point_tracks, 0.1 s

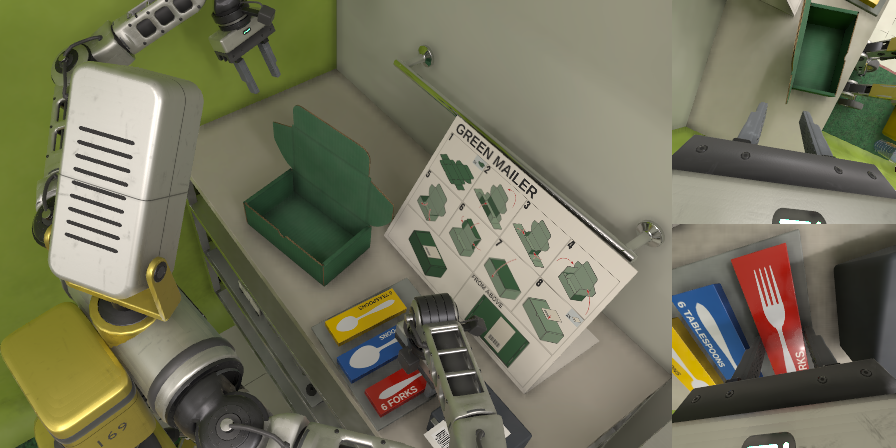R 148 266 1086, 1 62 78, 50 67 -54, 54. L -140 -282 1197, 34 70 64, -69 64 -34, 46. Base. Camera 1036, 0 -63 -78
0: (426.4, 342.1, 0.992)
1: (406.9, 357.5, 1.106)
2: (431.3, 391.6, 1.065)
10: (235.5, 22.0, 1.121)
11: (250.1, 87.4, 1.186)
12: (274.9, 68.3, 1.208)
base: (0.000, 0.000, 0.000)

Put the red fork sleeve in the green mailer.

0: (426.4, 342.0, 0.992)
1: (408.2, 359.2, 1.104)
2: (430.0, 389.7, 1.068)
